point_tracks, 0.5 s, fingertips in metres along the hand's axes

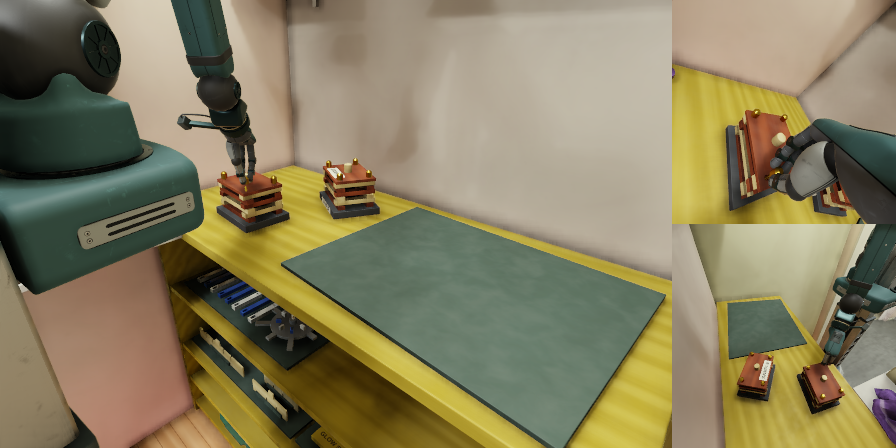R -215 -111 932, 1 91 43, 14 -42 90, 6, tips 14 35 124, 25 54 125, 6 58 125. Base. Camera 424, -1 -91 -42
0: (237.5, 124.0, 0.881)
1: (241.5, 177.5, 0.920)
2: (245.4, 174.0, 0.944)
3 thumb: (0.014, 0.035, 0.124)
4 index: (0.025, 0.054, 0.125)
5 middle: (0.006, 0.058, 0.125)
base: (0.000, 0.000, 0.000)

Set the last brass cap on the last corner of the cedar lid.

0: (237.3, 125.3, 0.882)
1: (241.7, 178.2, 0.924)
2: (244.7, 175.5, 0.942)
3 thumb: (0.016, 0.048, 0.120)
4 index: (0.022, 0.048, 0.123)
5 middle: (0.006, 0.052, 0.122)
